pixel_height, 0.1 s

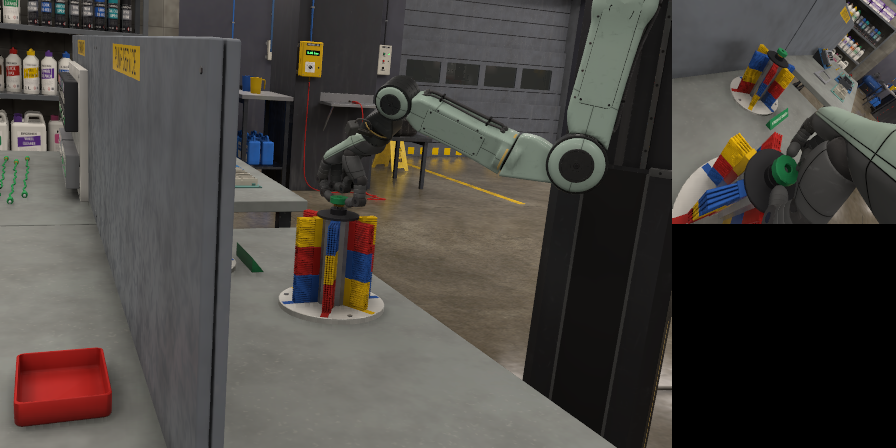R 31 293 1430, 0 100 0, -62 0 79, 28, tips 22 24 129, 22 89 131, 8 52 90, -13 48 80. Base. Camera 510, 2 23 97, 100 -7 0

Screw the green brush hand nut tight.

R339204216500471500500t500500500i500501500m500500500r500500499 B500500500
